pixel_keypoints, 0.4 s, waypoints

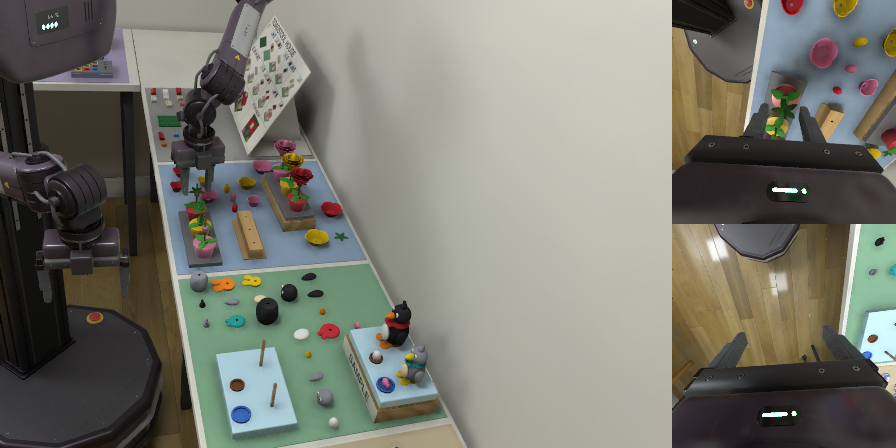R -423 114 1089, -16 79 59, 95 -3 30, 110. L -326 -85 1503, -17 79 58, 86 -17 47, 44. Base. Camera 975, 16 -79 -59

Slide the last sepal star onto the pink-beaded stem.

R247517500 L368364490 B500500500
